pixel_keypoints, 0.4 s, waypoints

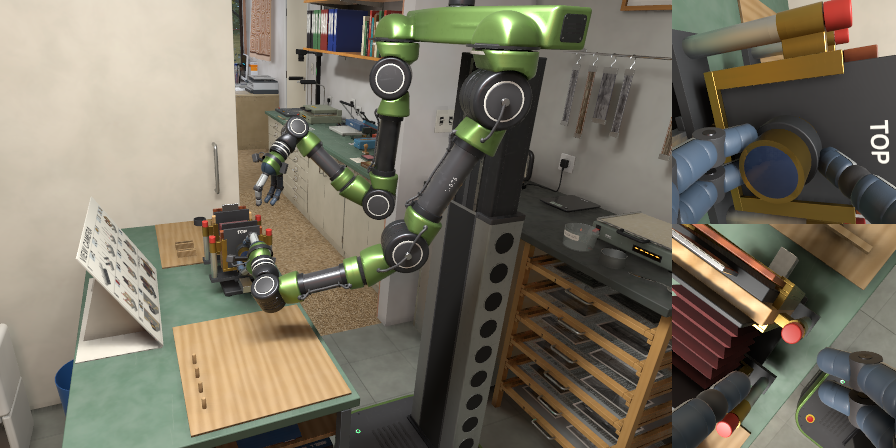R -220 -73 1464, -28 92 27, 43 -14 89, 42, tips 0 -30 145, 12 29 146, -12 29 147. L -257 82 1341, -47 -7 88, 13 -99 -1, 37, tips 0 29 145, 12 -25 146, -12 -25 146. Base. Camera 1605, 4 -93 -38

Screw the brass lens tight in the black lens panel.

R438408500424465503433462497t500501500i500499500m500500500 L434563519416538510405548495t500487497i500509498m500509498 B500500500
